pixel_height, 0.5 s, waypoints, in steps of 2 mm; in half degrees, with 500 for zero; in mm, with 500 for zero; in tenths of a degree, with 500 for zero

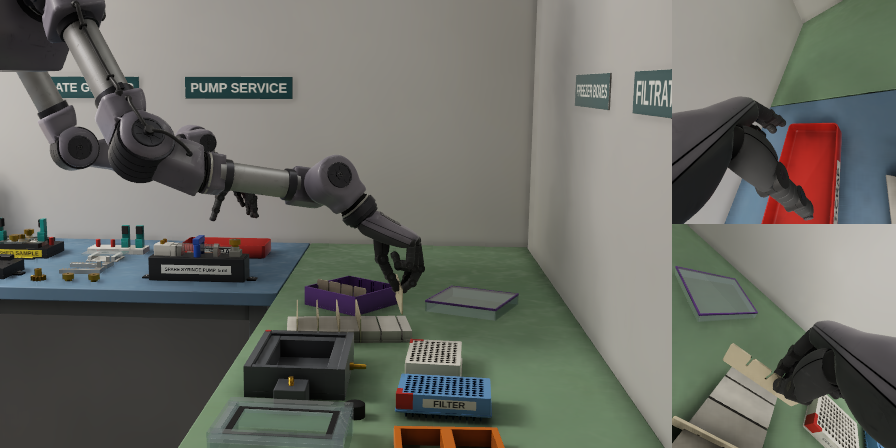R 113 345 1485, 9 100 0, 100 -9 4, 0, tips 15 40 124, 21 53 125, 5 53 125, -11 41 64, -27 38 57. L -263 334 2220, 0 100 0, -83 0 -56, 96, tips 15 12 123, 26 -105 124, 5 -106 125, -16 -106 122, -40 -102 103. Base. Camera 1290, 0 16 99, 100 0 0

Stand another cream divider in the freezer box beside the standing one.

R381262482500462501501t501513495i499493497m500494497r500500495l500500497 L233214478 B500500500
